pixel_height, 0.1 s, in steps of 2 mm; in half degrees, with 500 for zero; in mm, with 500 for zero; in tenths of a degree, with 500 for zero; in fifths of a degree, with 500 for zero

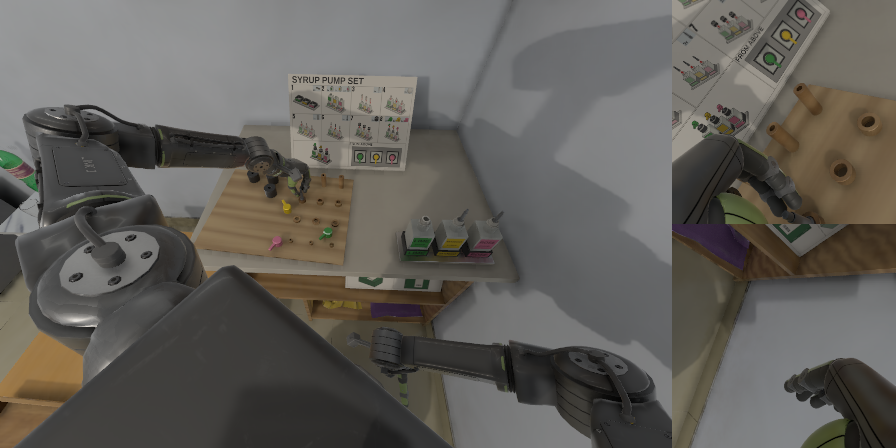R 196 733 52, 23 75 -62, 59 40 70, 96, tips 15 -12 123, 21 106 124, 4 106 125, -13 107 122, -28 104 102. L -112 563 550, 1 100 -1, -58 -1 -82, 12, tips 15 -34 124, 23 -59 125, 7 -61 125, -10 -41 66, -21 -39 60. Base. Head 37 53. Camera 1419, 0 80 60, 100 0 0

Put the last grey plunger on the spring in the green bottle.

R413381343t500500500i500500500r500500500 L300192424500500500493t500497500i500503500m500505500r500500500l500500500 B500500500
